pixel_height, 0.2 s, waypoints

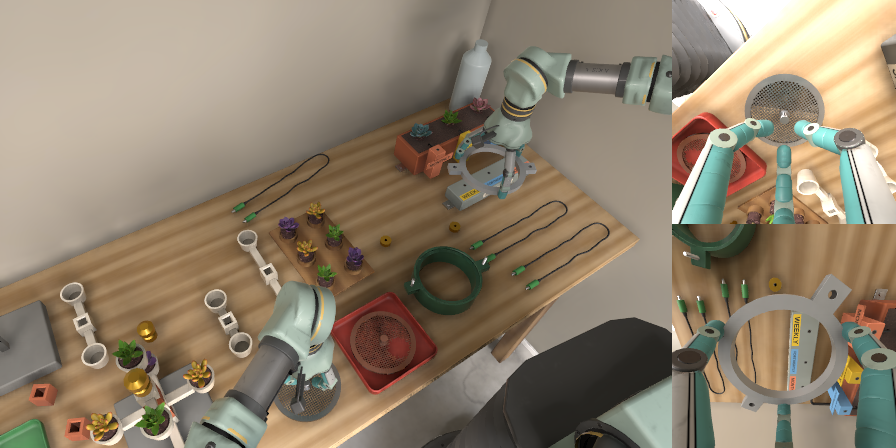R 370 761 738, 0 100 0, -7 0 100, 136, tips 0 -78 147, 65 38 147, -65 37 147. L -23 848 304, 0 100 0, -90 0 -43, 28, tips 0 22 146, 19 -11 147, -18 -11 146. Base. Camera 918, 3 80 60, 100 -3 0

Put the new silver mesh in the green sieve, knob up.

R492164157500500500485t503523504i470477503m521488504 L305375054500500500501t500501500i501500500m499499500 B500500500
